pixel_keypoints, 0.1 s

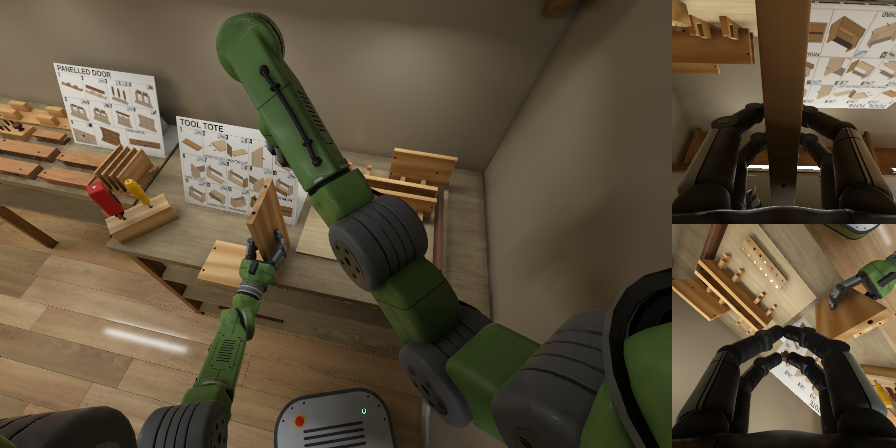R -76 -144 643, 14 37 92, -81 58 -10, 0, tips 18 -7 146, 18 6 146, -18 10 147, -18 -10 147. L -177 34 853, 22 -81 54, -98 -19 12, 9, tips 19 12 146, 18 -13 146, -18 -12 146, -18 13 146. Base. Camera 1668, 0 -56 -83

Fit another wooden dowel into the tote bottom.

R436339489458393492452403489t500502499i500497499m500495498r500505498 L421575502433516501440519502t500468481i499547461m499548459r499454464 B500500500
